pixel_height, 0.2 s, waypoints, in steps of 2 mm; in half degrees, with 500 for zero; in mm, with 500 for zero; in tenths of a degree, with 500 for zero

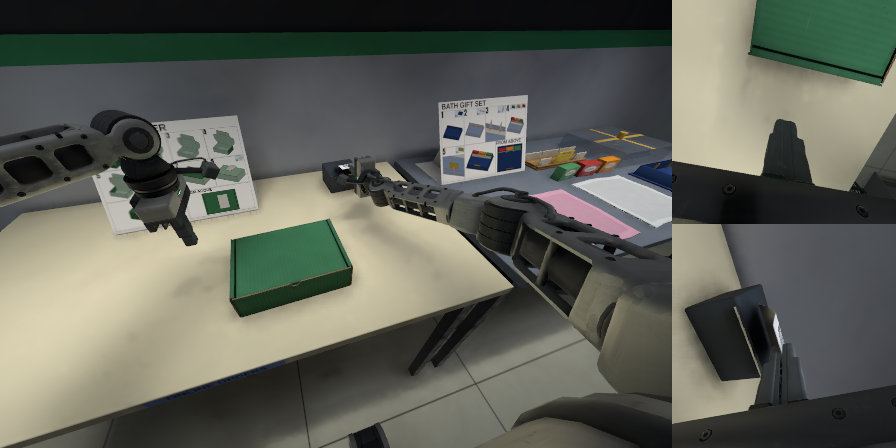R 54 353 681, -31 15 94, -4 -99 15, 0. L -299 327 322, 0 100 0, 31 0 -95, 0. Base. Camera 1278, 0 66 75, 100 0 0

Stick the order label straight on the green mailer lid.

R353165474500500500501 L189238475500500500500 B500500500
